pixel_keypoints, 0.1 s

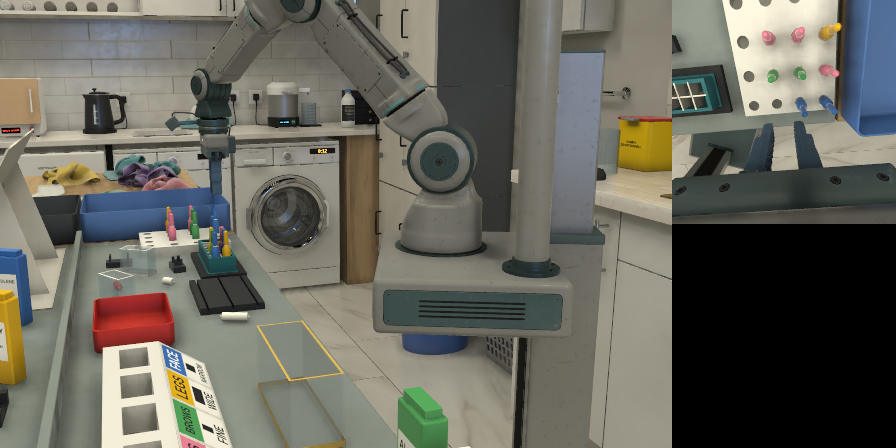R -265 -80 1562, 1 98 22, -30 -20 93, 22. Base. Camera 381, -1 -98 -21

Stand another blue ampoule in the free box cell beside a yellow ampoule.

R377375516380456516378452516 B500500500
